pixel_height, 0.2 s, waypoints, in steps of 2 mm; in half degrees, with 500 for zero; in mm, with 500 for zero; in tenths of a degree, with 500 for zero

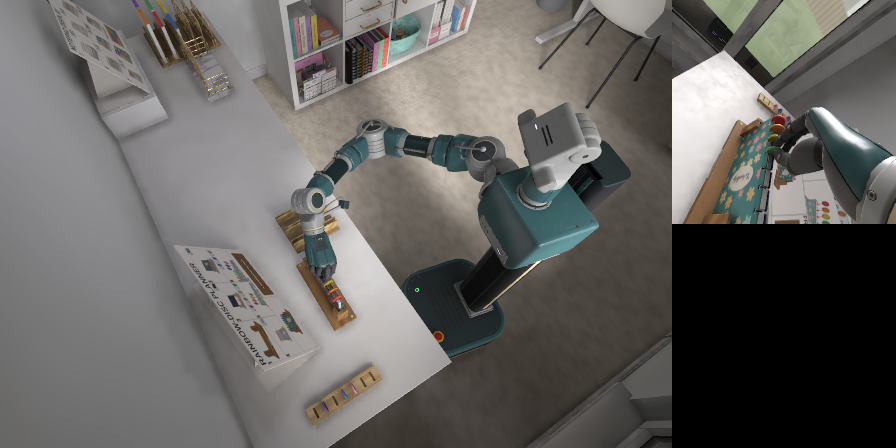R -51 1068 393, -11 95 -30, 42 -23 -88, 0, tips 15 39 124, 23 53 125, 6 54 125, -10 43 56, -22 41 51. Base. Camera 1990, -1 89 46, 100 1 0

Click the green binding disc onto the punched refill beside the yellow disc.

R323273459501500499500t502521491i498489495m500490495r500500499l500500500 B500500500
